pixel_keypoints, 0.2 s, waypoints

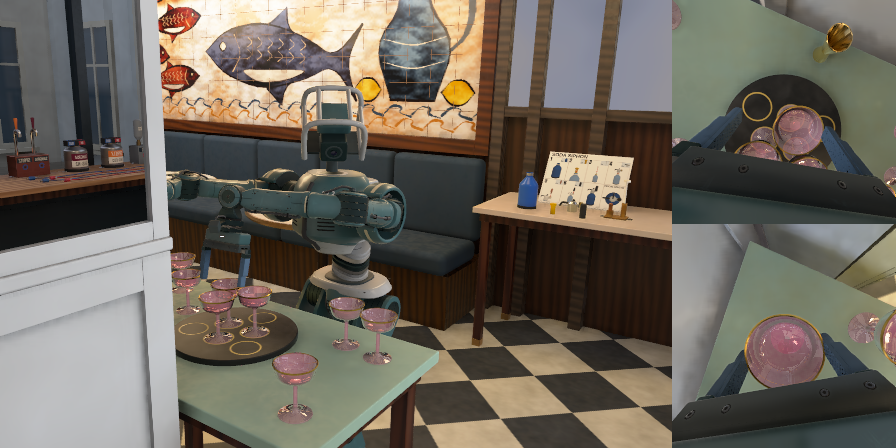R -630 143 1630, -26 94 21, -2 -22 97, 93. L -290 138 1461, -14 99 2, -88 -13 46, 110. Base. Camera 1512, 2 -97 -23

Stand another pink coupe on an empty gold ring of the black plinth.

R299516492285584495297567490 L403519468376584468417598467 B500500500
